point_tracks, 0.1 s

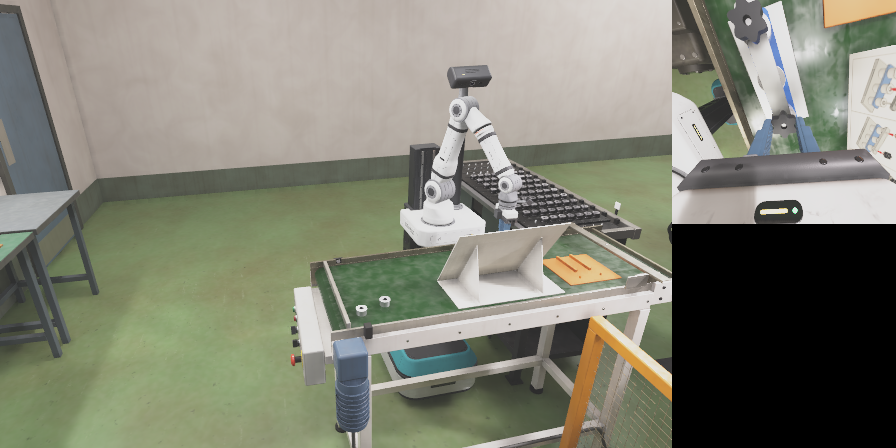R 707 42 1890, 3 91 41, 9 40 -91, 32. Base. Camera 932, -3 -91 -41
0: (505.9, 206.6, 1.841)
1: (499.6, 230.3, 1.914)
2: (505.0, 235.6, 1.866)
base: (0.000, 0.000, 0.000)

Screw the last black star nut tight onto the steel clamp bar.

0: (505.9, 206.6, 1.841)
1: (500.9, 231.0, 1.907)
2: (504.3, 235.0, 1.871)
